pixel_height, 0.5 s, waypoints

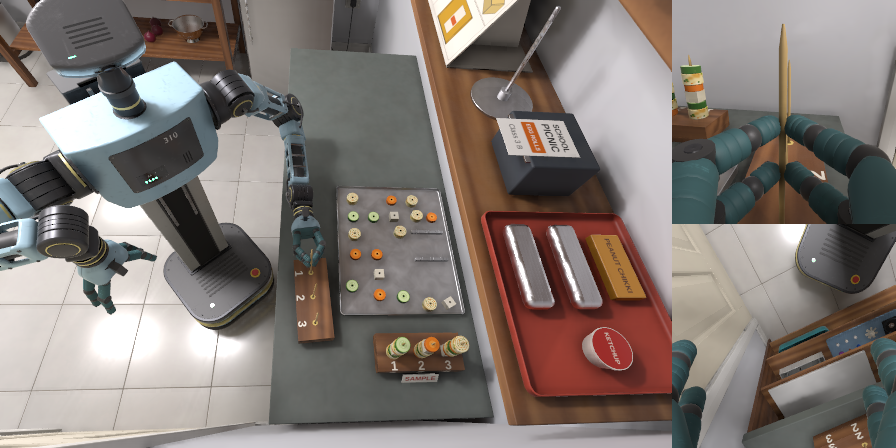R -399 754 262, 0 100 0, 41 0 91, 112, tips 19 -66 131, 19 66 131, -19 66 131, -19 -66 131. L 4 905 384, 18 0 -98, -98 0 -18, 1, tips 19 7 131, 19 -10 130, -19 -10 131, -19 7 131. Base. Camera 1027, 7 87 48, 100 -8 0

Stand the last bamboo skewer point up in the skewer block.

R124278273500500500500i500500500m500500500r500500500 L310261112500500500499t500495498i499507497m499506498r499493497 B500500500
